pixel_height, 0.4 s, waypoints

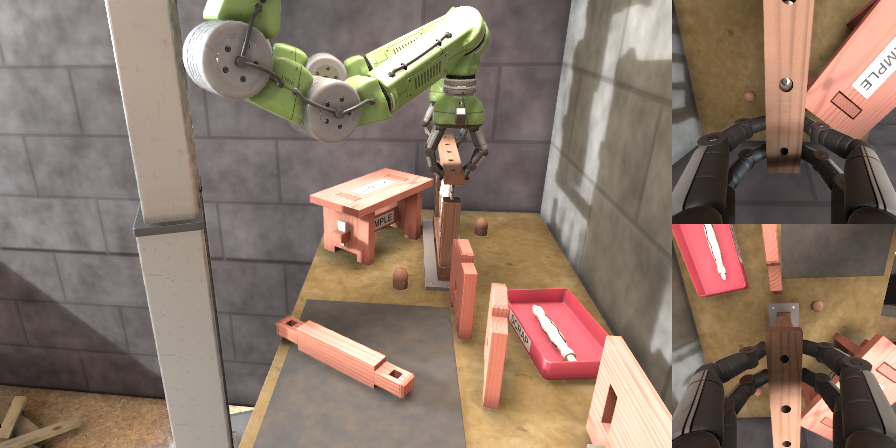R 226 296 965, 0 100 0, -99 0 14, 31, tips 18 -22 145, 18 24 146, -18 24 146, -18 -23 145. L 261 296 1214, 0 100 0, -99 0 14, 31, tips 18 23 146, 18 -23 146, -18 -23 145, -18 23 146. Base. Camera 534, -1 39 92, 100 2 0

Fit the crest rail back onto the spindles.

R453173233500500500485t500538477i500448463m500447462r500551464 L445143230500500500486t500463480i501552462m501552460r501447461 B500500500
